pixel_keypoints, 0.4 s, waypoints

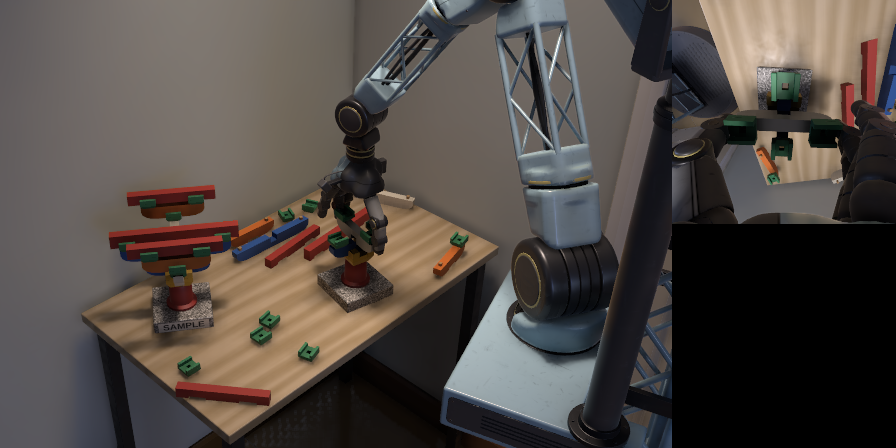R 47 6 1880, -1 83 56, -55 -48 69, 127, tips 0 -77 176, 30 96 176, 0 73 179, -30 95 176. Camera 1226, 1 -83 -56

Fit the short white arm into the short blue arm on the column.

R522438503538531506503487500t500526502i500500500m500462500r500500500
